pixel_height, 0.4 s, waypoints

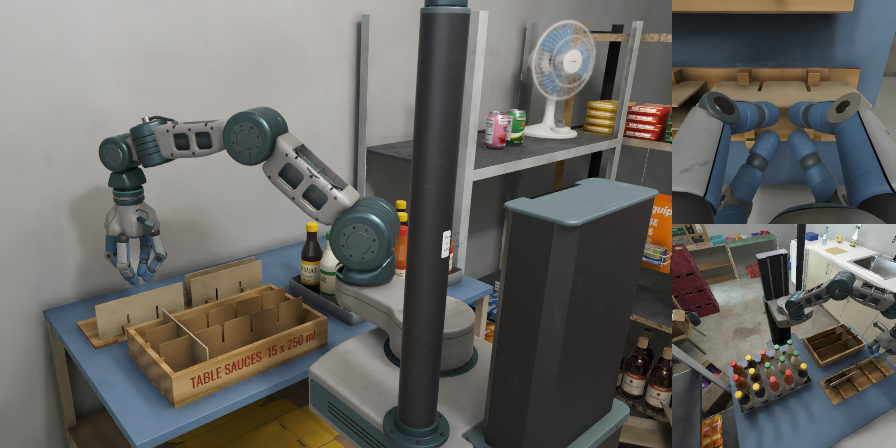R -415 480 1077, 0 100 0, -100 0 9, 18, tips 0 -19 157, 19 0 158, 0 18 158, -19 0 158. Base. Camera 613, 0 32 95, 100 -1 0

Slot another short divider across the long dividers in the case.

R139289095500500501501t500500500i500500500m500500499r499500500 B500500500
